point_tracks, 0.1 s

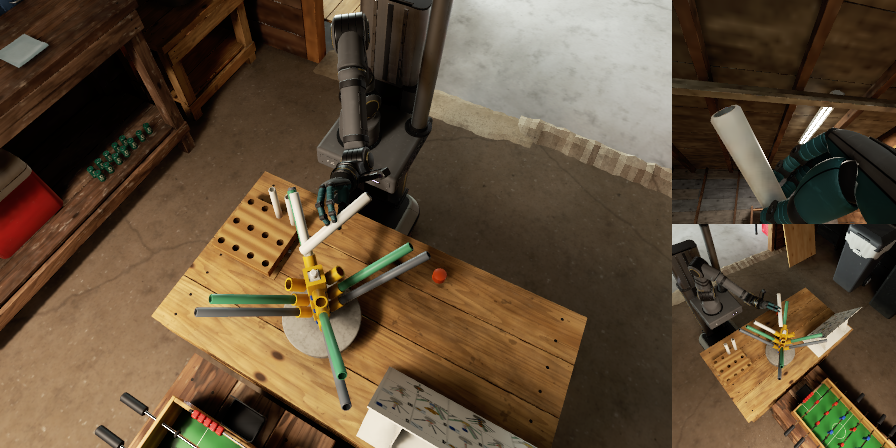R -1 -8 848, 3 92 -39, -63 -29 -72, 15, tips 8 24 106, 20 51 105, 3 52 107. Base. Camera 1918, -3 -50 -87
0: (332.9, 166.7, 0.894)
1: (339.8, 221.7, 0.860)
2: (328.8, 216.6, 0.835)
3: (0.008, 0.024, 0.106)
4: (0.020, 0.051, 0.105)
5: (0.003, 0.052, 0.107)
base: (0.000, 0.000, 0.000)

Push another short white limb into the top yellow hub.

0: (359.8, 178.3, 0.902)
1: (362.6, 233.8, 0.873)
2: (356.5, 231.6, 0.858)
3: (0.013, 0.049, 0.099)
4: (0.018, 0.037, 0.100)
5: (0.004, 0.043, 0.103)
